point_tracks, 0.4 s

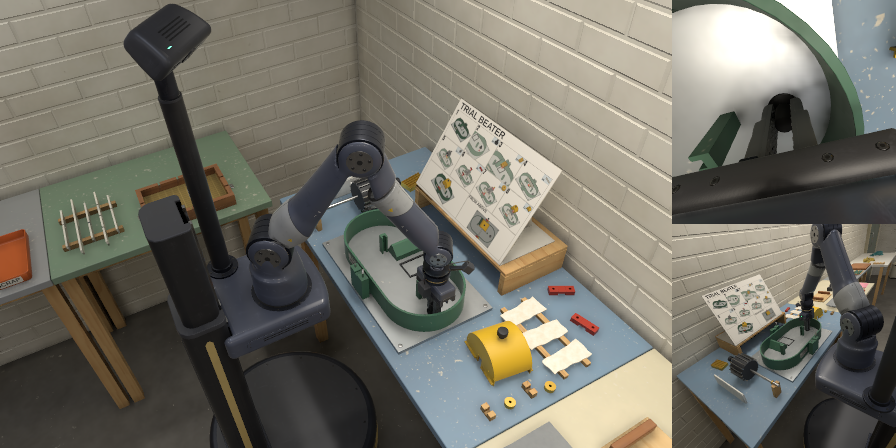R 263 223 1480, 8 73 68, 44 58 -68, 17. Base. Camera 1212, -7 -74 -67
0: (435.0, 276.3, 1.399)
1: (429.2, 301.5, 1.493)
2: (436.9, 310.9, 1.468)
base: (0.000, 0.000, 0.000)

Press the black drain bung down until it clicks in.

0: (433.9, 280.2, 1.410)
1: (429.8, 307.4, 1.497)
2: (434.0, 312.4, 1.483)
